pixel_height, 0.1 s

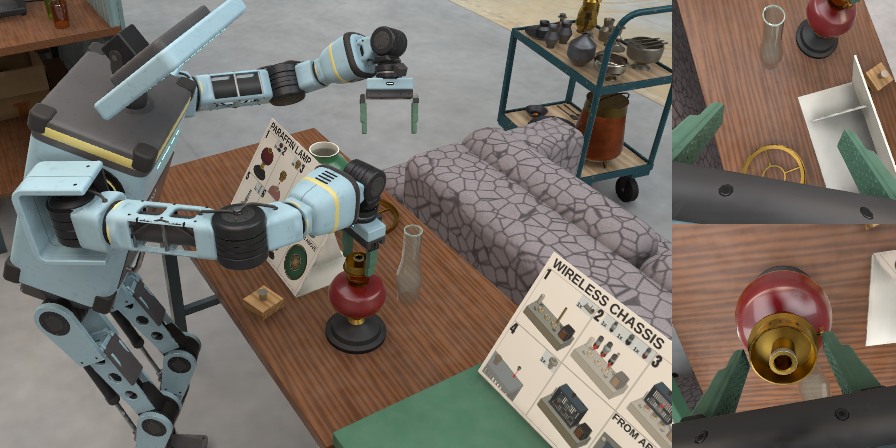R 65 1041 1286, -1 100 0, -58 0 82, 70. L 143 902 1625, 2 85 -53, -100 1 -3, 110. Base. Camera 1257, 1 59 81, 100 -1 0

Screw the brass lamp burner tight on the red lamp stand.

R358260216500500500474 L388128355 B500500500
